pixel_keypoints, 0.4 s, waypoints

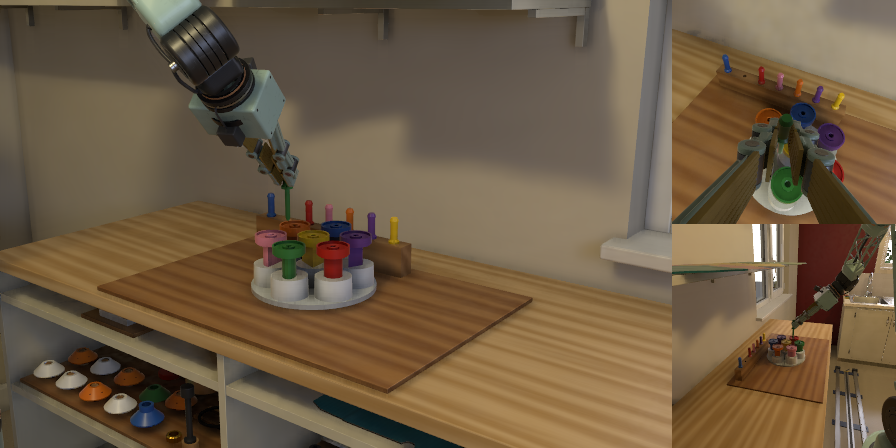R -94 -92 1446, 30 48 82, 91 11 -39, 14. Base. Camera 1423, 0 -96 -27

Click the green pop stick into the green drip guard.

R421388471442446472453447475 B500500500
